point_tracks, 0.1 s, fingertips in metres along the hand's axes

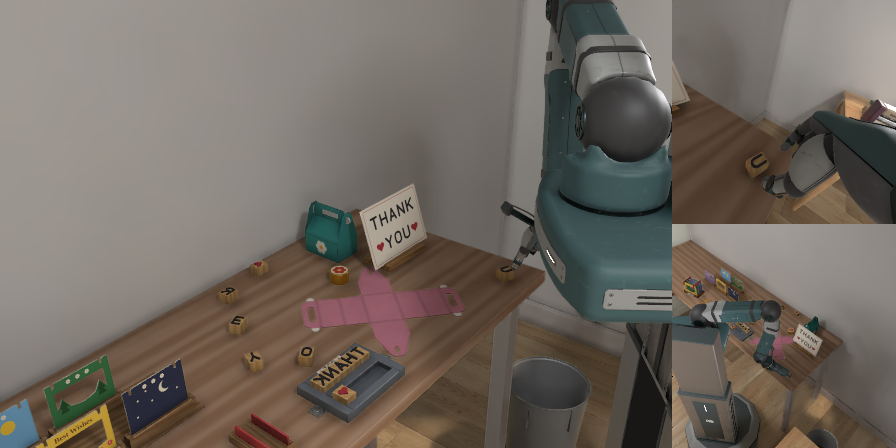R 397 73 1489, -31 73 62, 56 -39 74, 29, tips 15 17 125, 15 77 125, 6 43 74. Base. Camera 811, -3 -89 -45
0: (548.4, 216.0, 1.415)
1: (516.3, 261.9, 1.471)
2: (524.6, 252.3, 1.507)
3 thumb: (0.015, 0.017, 0.125)
4 index: (0.015, 0.077, 0.125)
5 middle: (0.006, 0.043, 0.074)
base: (0.000, 0.000, 0.000)

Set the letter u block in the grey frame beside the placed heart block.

0: (548.5, 218.2, 1.418)
1: (516.5, 264.0, 1.474)
2: (524.8, 254.3, 1.510)
